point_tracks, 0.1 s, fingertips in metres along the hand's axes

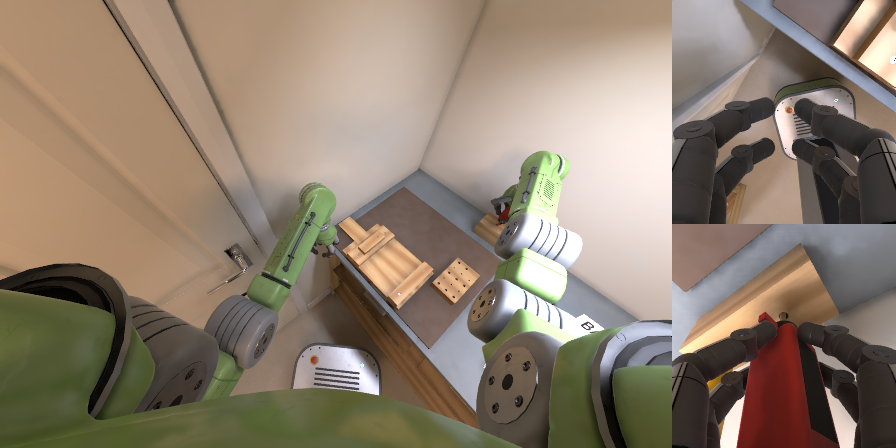R 614 -30 804, 26 46 85, -15 -85 51, 15, tips 20 -12 144, 18 18 145, -18 29 146, -18 -24 146. L -47 82 753, 0 55 84, 94 28 -18, 14, tips 18 15 147, 18 -15 147, -18 -15 147, -18 15 147. Base. Camera 793, 0 -55 -84
0: (521.0, 195.7, 0.702)
1: (508.8, 218.6, 0.795)
2: (503.7, 210.6, 0.813)
3 thumb: (0.020, -0.012, 0.144)
4 index: (0.018, 0.018, 0.145)
5 middle: (-0.018, 0.029, 0.146)
6 ring: (-0.018, -0.024, 0.146)
10: (319.1, 228.5, 0.653)
11: (325.8, 248.9, 0.750)
12: (316.4, 245.8, 0.756)
13 thumb: (0.018, 0.015, 0.147)
14 index: (0.018, -0.015, 0.147)
15 middle: (-0.018, -0.015, 0.147)
16 ring: (-0.018, 0.015, 0.147)
base: (0.000, 0.000, 0.000)

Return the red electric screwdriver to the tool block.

0: (521.3, 195.3, 0.701)
1: (510.1, 219.9, 0.790)
2: (502.9, 208.8, 0.815)
3 thumb: (0.019, -0.023, 0.145)
4 index: (0.018, 0.027, 0.145)
5 middle: (-0.018, 0.035, 0.146)
6 ring: (-0.018, -0.031, 0.146)
10: (319.0, 228.6, 0.653)
11: (325.8, 248.9, 0.750)
12: (316.3, 245.9, 0.756)
